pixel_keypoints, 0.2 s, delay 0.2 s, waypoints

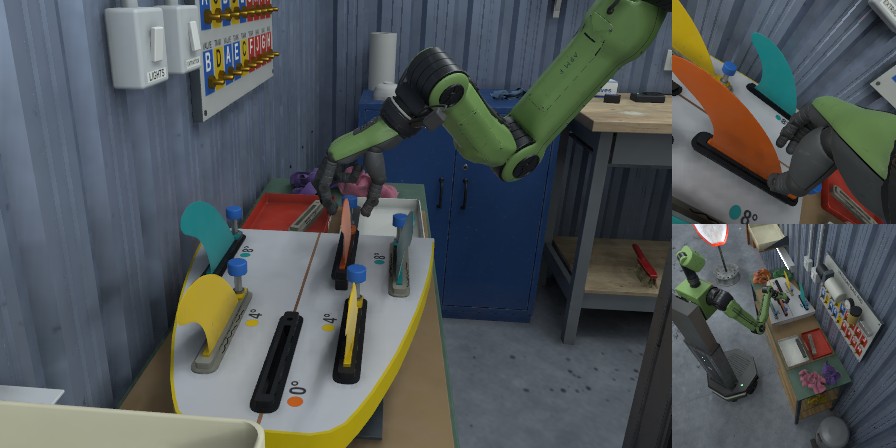R 20 -27 889, -7 91 41, -99 -10 6, 34, tips 15 22 124, 24 72 125, 6 71 125, -10 40 66. Base. Camera 485, 1 -93 -36

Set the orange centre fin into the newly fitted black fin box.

R519374508532492508493485508t500500500i500500500m500500500r500500500 B500500500
